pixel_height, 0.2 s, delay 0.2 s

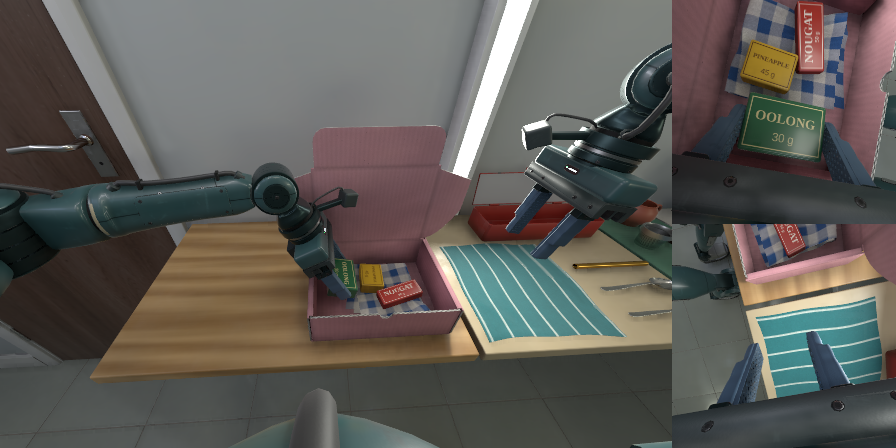R 288 238 273, -21 98 -2, -8 0 100, 46. L 10 356 303, 46 89 0, 6 -3 -100, 75. Base. Camera 422, 0 61 79, 100 0 0

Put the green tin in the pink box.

R528237184 L340283039500500499512 B500500500
